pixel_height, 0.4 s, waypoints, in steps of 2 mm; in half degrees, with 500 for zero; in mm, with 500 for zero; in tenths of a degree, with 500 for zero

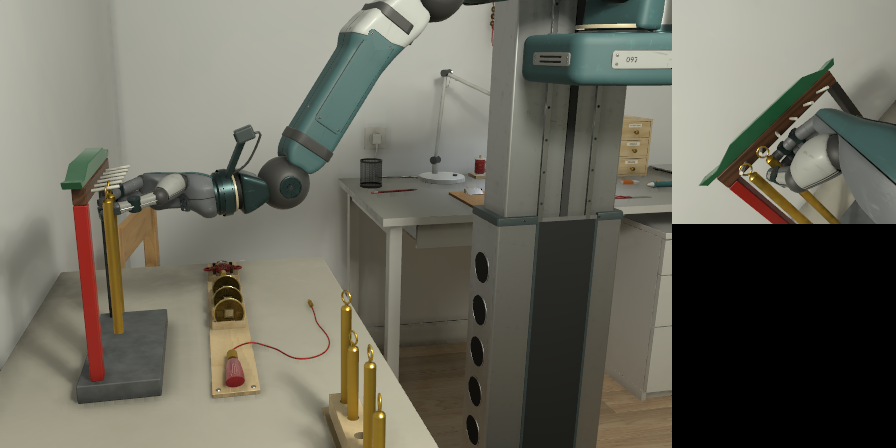R -281 190 825, -52 10 -85, -85 1 53, 8, tips 16 34 125, 21 57 126, 4 58 126. Base. Camera 1217, 0 25 97, 100 0 0

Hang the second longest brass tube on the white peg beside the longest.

R113205514500500500509t500496500i500505500m500505500 B500500500
